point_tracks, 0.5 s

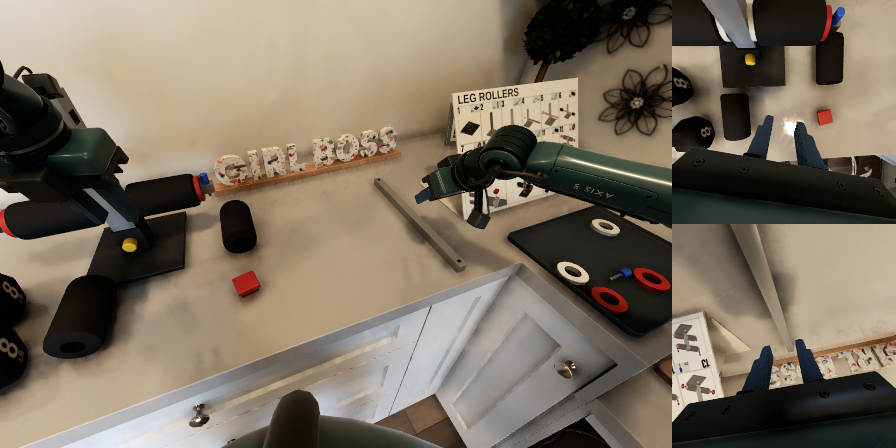R 203 -61 600, -23 21 95, -93 24 -27, 33. L -306 -16 377, -3 55 83, 99 -8 9, 30. Base. Head -7 40. Camera 441, 0 -77 -64
0: (464.9, 174.6, 0.486)
1: (437.6, 192.6, 0.607)
2: (417.4, 197.6, 0.593)
10: (36.0, 141.8, 0.277)
11: (131.9, 210.3, 0.379)
12: (92.8, 213.0, 0.374)
base: (0.000, 0.000, 0.000)
head: (-0.120, 0.699)

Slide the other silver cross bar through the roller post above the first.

0: (466.6, 181.1, 0.492)
1: (439.3, 197.7, 0.614)
2: (419.4, 202.8, 0.599)
10: (36.2, 141.9, 0.277)
11: (131.9, 210.3, 0.379)
12: (92.9, 213.0, 0.375)
